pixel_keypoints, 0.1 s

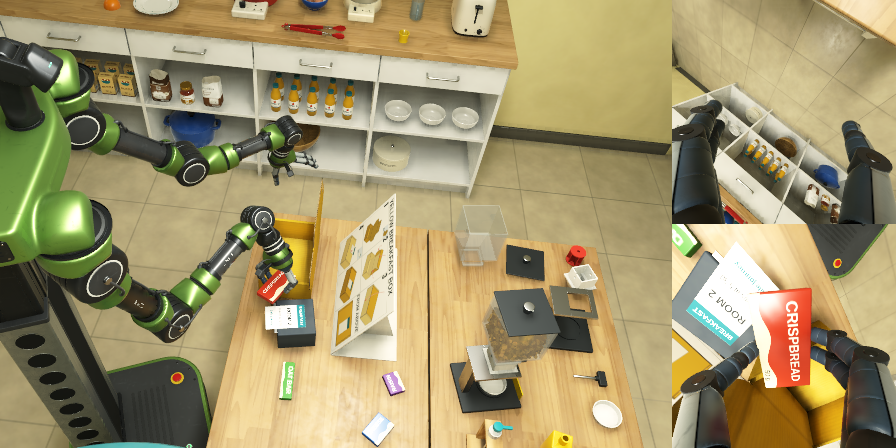R -171 172 1774, -10 68 72, -84 -44 31, 52, tips 0 -35 145, 12 35 146, -12 35 146. L -141 -178 2117, 32 36 87, -89 44 14, 126, tips 0 75 145, 12 -74 147, -12 -74 147. Base. Camera 2395, 6 -65 -76

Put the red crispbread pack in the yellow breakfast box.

R444514532452557535435550527t500515497i500488498m500488498 L445398500 B500500500
